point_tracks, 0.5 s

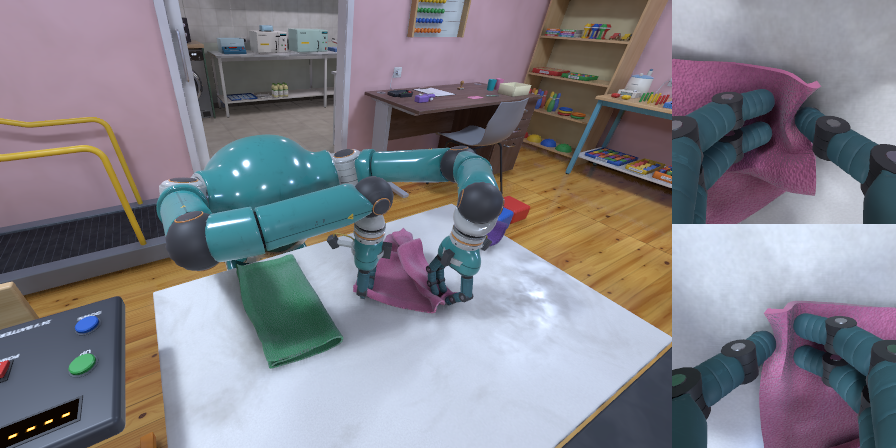R 62 140 700, -1 80 60, 22 -58 78, 11, tips 0 -14 145, 12 14 146, -12 14 146. L 237 151 693, -6 80 59, 46 55 -70, 14, tips 0 16 145, 12 -14 146, -12 -15 146. Base. Camera 1279, 3 -83 -55
0: (367.0, 245.3, 0.629)
1: (362.1, 292.1, 0.688)
2: (364.1, 281.8, 0.712)
3: (0.000, -0.014, 0.145)
4: (0.012, 0.014, 0.146)
5: (-0.012, 0.014, 0.146)
10: (460.0, 250.9, 0.622)
11: (449.3, 297.9, 0.682)
12: (438.6, 287.1, 0.705)
13: (0.000, 0.016, 0.145)
14: (0.012, -0.014, 0.146)
15: (-0.012, -0.015, 0.146)
base: (0.000, 0.000, 0.000)

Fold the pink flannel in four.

0: (367.7, 241.5, 0.626)
1: (363.0, 287.2, 0.689)
2: (364.2, 280.5, 0.705)
3: (0.000, -0.006, 0.145)
4: (0.012, 0.008, 0.147)
5: (-0.012, 0.007, 0.146)
10: (460.5, 246.5, 0.621)
11: (447.8, 292.2, 0.684)
12: (441.3, 285.8, 0.698)
13: (0.000, 0.009, 0.145)
14: (0.012, -0.008, 0.146)
15: (-0.012, -0.010, 0.147)
